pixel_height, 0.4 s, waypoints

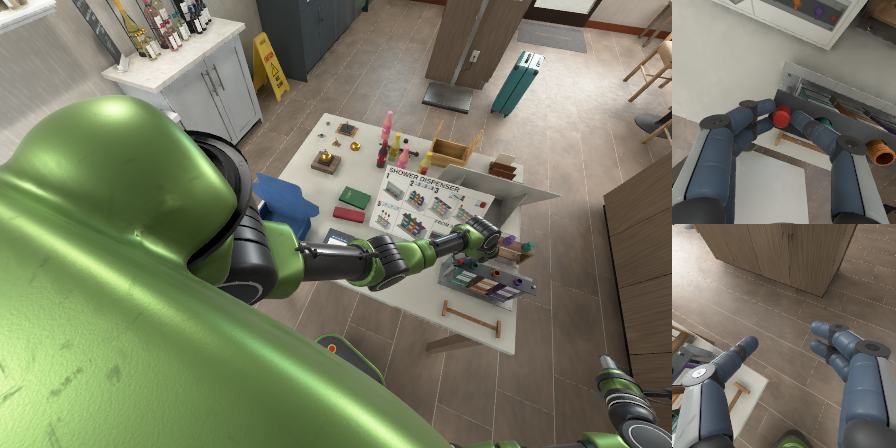R 686 701 -24, 75 65 13, 16 0 -99, 57, tips 0 -38 146, 12 37 146, -12 36 146. L 458 840 349, -9 99 9, 99 10 -13, 17, tips 0 16 144, 12 -18 146, -12 -18 146. Base. Camera 1008, 0 86 51, 100 0 0

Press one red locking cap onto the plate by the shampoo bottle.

R623382306500500500501t500500500i500500500m500500500 L461259170500500500513t500510502i500496500m500497501 B500500500
